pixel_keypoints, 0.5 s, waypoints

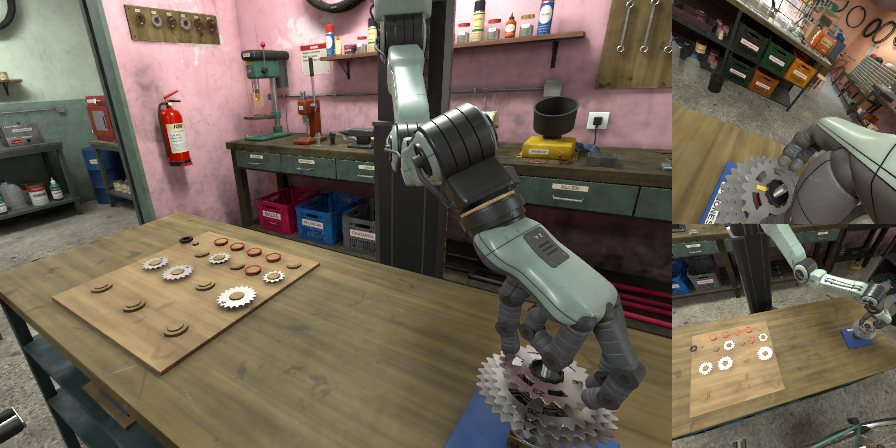R 236 151 403, 8 92 38, 59 26 -76, 69, tips 20 14 149, 30 100 150, 8 105 150, -14 52 67. Base. Camera 450, -5 -93 -37

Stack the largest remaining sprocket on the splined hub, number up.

R725578514676690499744746528t500506500i500500500m500494499r500499501 B500500500
